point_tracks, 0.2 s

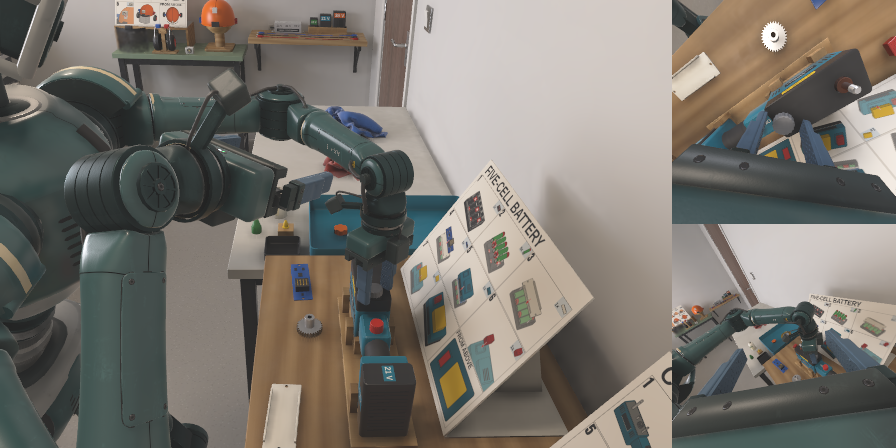R -66 -66 563, 42 -20 88, 87 38 -33, 110. L 65 106 856, -4 86 51, 70 -34 63, 46. Base. Camera 1511, 4 -86 -51
0: (201.8, 176.1, 0.457)
1: (225.9, 142.7, 0.584)
2: (325.5, 183.4, 0.542)
10: (380.9, 225.3, 0.794)
11: (387.5, 279.5, 0.876)
12: (361.0, 296.4, 0.835)
base: (0.000, 0.000, 0.000)

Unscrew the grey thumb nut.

10: (380.8, 225.4, 0.794)
11: (379.7, 284.5, 0.864)
12: (369.2, 291.2, 0.847)
